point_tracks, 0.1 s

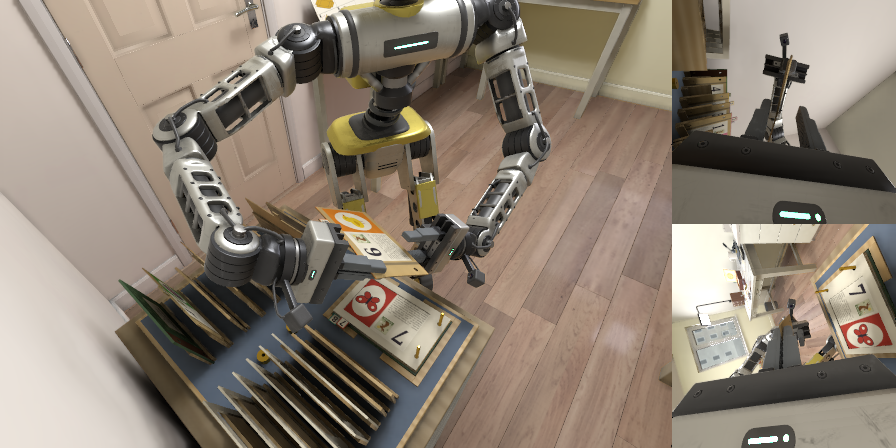R 59 68 522, 90 14 41, -34 80 49, 2. L 119 40 609, -81 2 -59, 34 -80 -49, 36. Base. Camera 642, -7 -70 -71
0: (298.5, 261.0, 0.473)
1: (377.3, 263.0, 0.517)
2: (371.6, 273.8, 0.528)
10: (445.9, 242.4, 0.680)
11: (410.7, 233.3, 0.595)
12: (396.6, 258.3, 0.623)
base: (0.000, 0.000, 0.000)

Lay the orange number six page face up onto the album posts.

0: (298.5, 261.1, 0.473)
1: (377.2, 263.4, 0.517)
2: (371.7, 273.5, 0.527)
10: (445.7, 242.6, 0.681)
11: (410.4, 233.7, 0.596)
12: (396.4, 258.6, 0.623)
